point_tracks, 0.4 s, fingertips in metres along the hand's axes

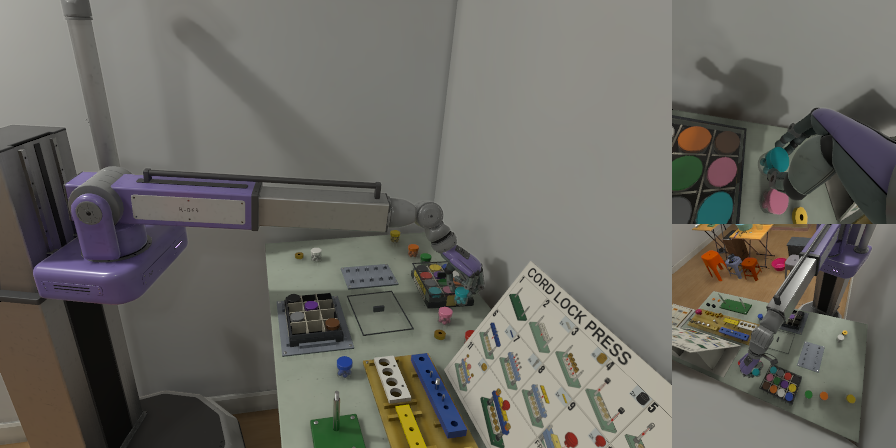R 332 172 1174, -1 90 43, 92 18 -36, 29, tips 15 23 122, 24 66 123, 6 66 123, -8 30 74, -17 31 66. Base. Camera 1539, 1 -90 -43
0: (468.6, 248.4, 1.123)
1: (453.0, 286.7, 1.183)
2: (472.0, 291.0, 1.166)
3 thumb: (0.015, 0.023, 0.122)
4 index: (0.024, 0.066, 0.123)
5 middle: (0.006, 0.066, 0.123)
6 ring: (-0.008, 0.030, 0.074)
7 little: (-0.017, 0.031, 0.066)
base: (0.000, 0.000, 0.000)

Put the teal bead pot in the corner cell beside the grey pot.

0: (446.6, 243.8, 1.100)
1: (435.0, 283.0, 1.160)
2: (446.9, 287.6, 1.142)
3 thumb: (0.017, 0.044, 0.116)
4 index: (0.022, 0.055, 0.121)
5 middle: (0.006, 0.055, 0.119)
6 ring: (-0.008, 0.029, 0.068)
7 little: (-0.016, 0.030, 0.060)
